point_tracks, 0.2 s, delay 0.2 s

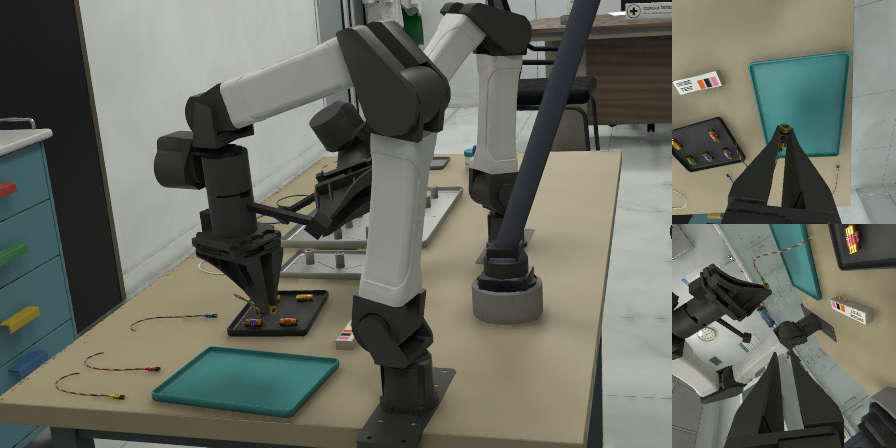R -16 3 1394, -4 52 -85, 41 79 46, 15. L -85 100 1220, 10 94 34, -66 32 -68, 11. Camera 1333, -9 -96 -28
0: (327.6, 184.8, 1.496)
1: (318.6, 215.5, 1.386)
2: (328.6, 234.7, 1.402)
10: (255.7, 212.7, 1.179)
11: (258.8, 306.6, 1.209)
12: (276.1, 297.5, 1.230)

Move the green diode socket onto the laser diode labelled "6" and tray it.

0: (327.6, 185.0, 1.496)
1: (318.7, 215.8, 1.386)
2: (328.6, 234.8, 1.402)
10: (254.1, 250.7, 1.184)
11: (262.6, 343.8, 1.210)
12: (271.0, 337.1, 1.228)
